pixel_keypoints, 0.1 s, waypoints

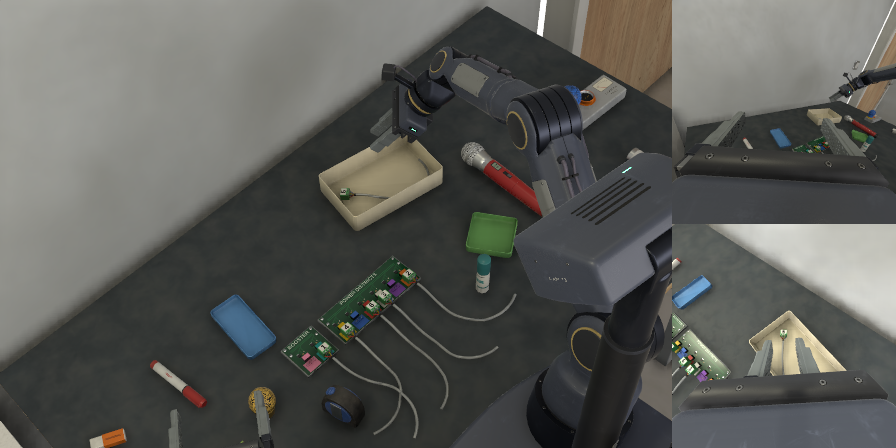R 81 -167 1833, -58 47 66, 4 -80 60, 32. L -167 264 1343, -16 -72 68, 97 -23 -1, 110. Base. Camera 1531, -8 -61 -79

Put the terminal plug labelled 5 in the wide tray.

done
